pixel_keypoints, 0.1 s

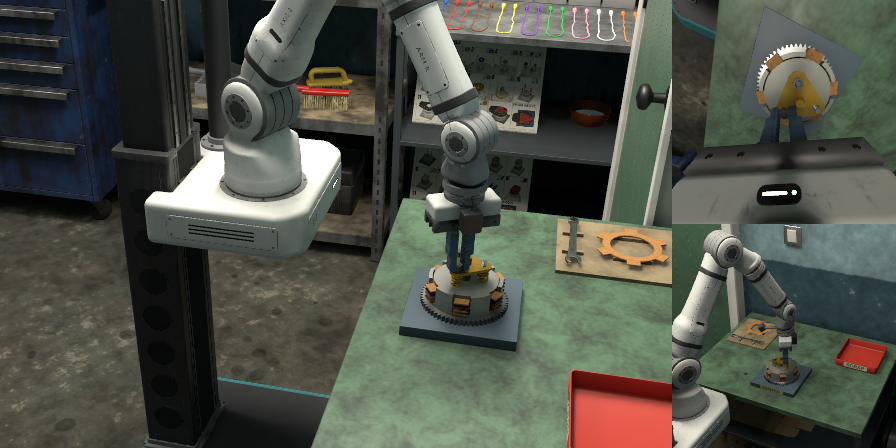R 200 62 1485, -1 87 49, 97 -11 22, 12. Base. Camera 890, 1 -87 -49

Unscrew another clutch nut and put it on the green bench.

R626458500616558499625551502 B500500500
